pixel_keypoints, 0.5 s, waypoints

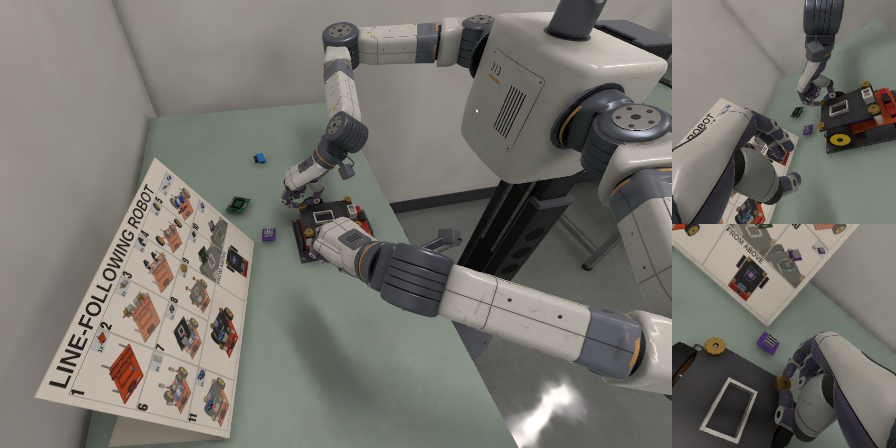R -84 -42 835, -4 68 73, -98 10 -15, 4, tips 12 33 106, 18 62 108, 7 44 65, -10 41 58, -21 40 52. L 0 58 587, -24 43 87, 55 80 -24, 26, tips 15 -26 125, 24 -67 125, 7 -67 126, -10 -40 66, -21 -39 60. Base. Camera 657, 4 -68 -73

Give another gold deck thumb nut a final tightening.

R465417500469475498464473504t509520487i504481488m500501498r499501498l500500499 L519505499505561501493533498t500500500i500500500m500500500r500500499l500500500 B500500500
